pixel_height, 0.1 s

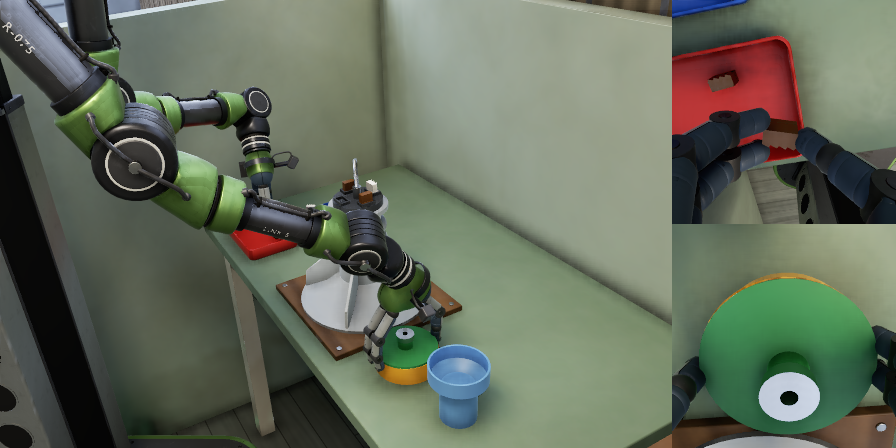R 60 715 883, 0 100 0, -89 0 -46, 100, tips 0 -57 145, 12 60 147, -12 60 147. L -207 666 1299, 0 100 -1, 21 -1 -98, 15, tips 0 16 145, 12 -18 147, -12 -16 146. Base. Camera 759, -4 47 88, 100 8 0

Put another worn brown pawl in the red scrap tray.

R406345044500500500485t500519500i500484501m500485501 L256221060501500501486t500496499i500505499m500501499 B500500500
